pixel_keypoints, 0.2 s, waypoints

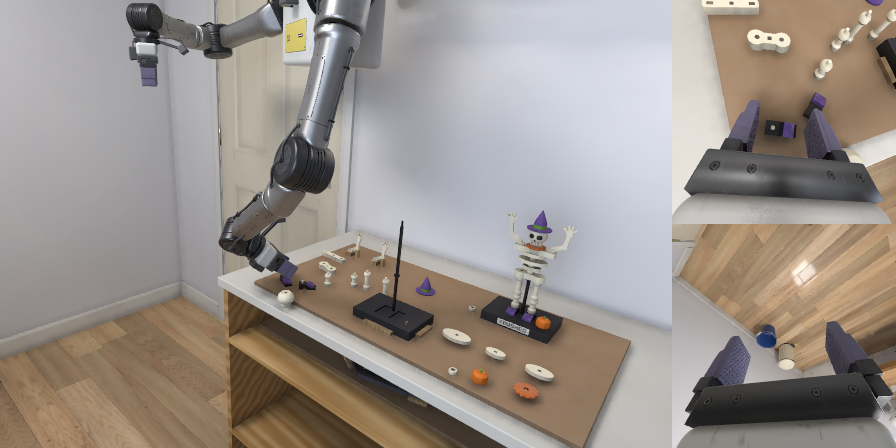R -548 -420 1313, -5 95 32, 33 32 -89, 94. L -136 116 1225, 68 51 53, 44 30 -84, 57. Base. Camera 1366, 5 -95 -32

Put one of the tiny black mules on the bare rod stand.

R311221500 L416537504455576504445560504 B500500500
